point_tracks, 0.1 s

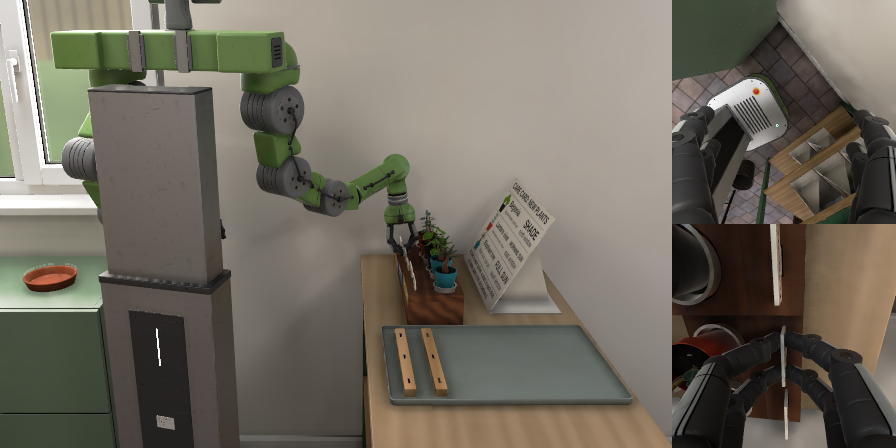R 204 77 2105, 13 94 31, -99 12 5, 0, tips 19 -7 146, 18 6 146, -18 6 146, -18 -7 146. L -409 46 2066, 1 95 31, 71 -22 67, 126, tips 18 74 147, 18 -74 147, -18 -74 147, -18 74 147. Base. Camera 797, -1 -95 -31
0: (398.2, 211.1, 2.068)
1: (405.5, 248.1, 2.105)
2: (399.0, 248.8, 2.106)
3: (0.019, -0.007, 0.146)
4: (0.018, 0.006, 0.146)
5: (-0.018, 0.006, 0.146)
6: (-0.018, -0.007, 0.146)
10: (195.1, 199.9, 2.029)
11: (218.1, 232.8, 2.115)
12: (176.9, 244.5, 2.017)
13: (0.018, 0.074, 0.147)
14: (0.018, -0.074, 0.147)
15: (-0.018, -0.074, 0.147)
16: (-0.018, 0.074, 0.147)
base: (0.000, 0.000, 0.000)

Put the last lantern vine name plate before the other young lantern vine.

0: (398.1, 211.4, 2.069)
1: (405.6, 248.4, 2.105)
2: (398.9, 249.2, 2.106)
3: (0.019, 0.000, 0.143)
4: (0.018, -0.004, 0.142)
5: (-0.018, -0.006, 0.141)
6: (-0.018, 0.004, 0.141)
10: (195.1, 199.9, 2.029)
11: (218.1, 232.8, 2.115)
12: (176.9, 244.6, 2.017)
